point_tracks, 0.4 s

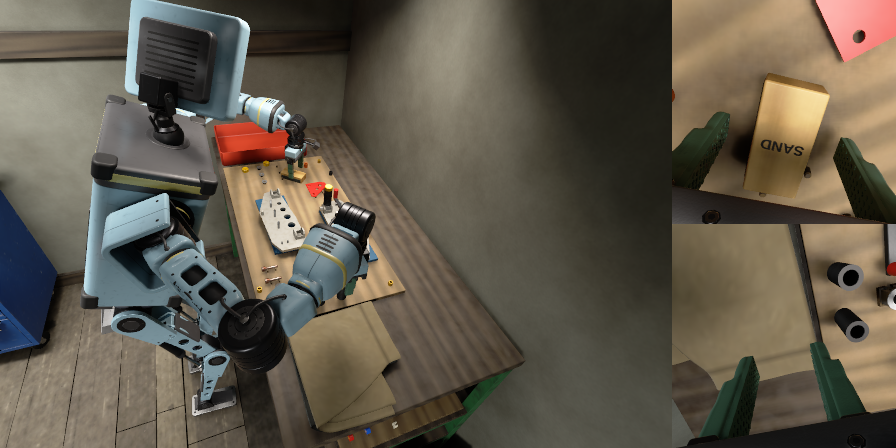R 24 150 886, -8 74 67, -34 -65 68, 41. L -173 -231 1501, -8 74 67, -35 60 -71, 82. Base. Camera 903, 9 -74 -67
0: (349.5, 249.3, 0.806)
1: (348.8, 291.3, 0.865)
2: (340.3, 272.9, 0.907)
10: (295.0, 144.5, 1.421)
11: (289.6, 175.3, 1.465)
12: (299.9, 163.6, 1.538)
base: (0.000, 0.000, 0.000)

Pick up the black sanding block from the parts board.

0: (349.6, 249.3, 0.806)
1: (348.9, 291.4, 0.865)
2: (340.3, 272.9, 0.907)
10: (294.9, 148.8, 1.434)
11: (289.5, 179.2, 1.478)
12: (299.8, 167.4, 1.551)
